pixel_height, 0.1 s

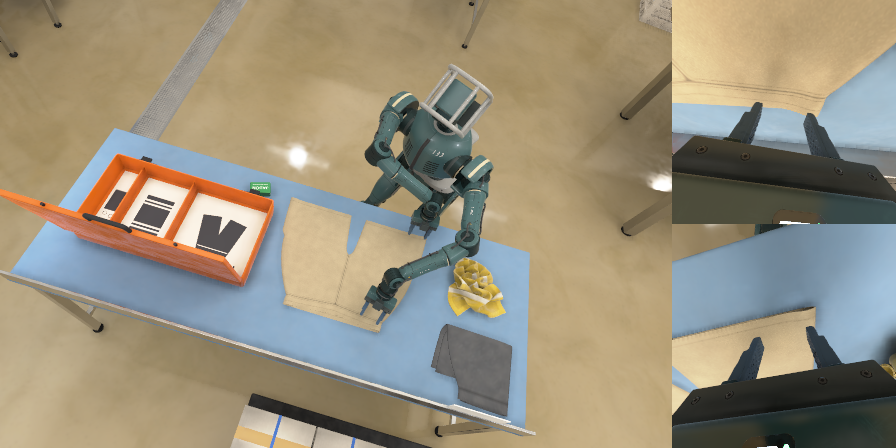R 577 1551 840, -3 98 -17, 97 -1 -26, 60. L 351 1553 465, -25 87 -44, 87 -1 -50, 59. Base. Camera 1599, 12 87 48, 99 -14 0

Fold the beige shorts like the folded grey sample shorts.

R416234043500500500500 L369316041 B500500500
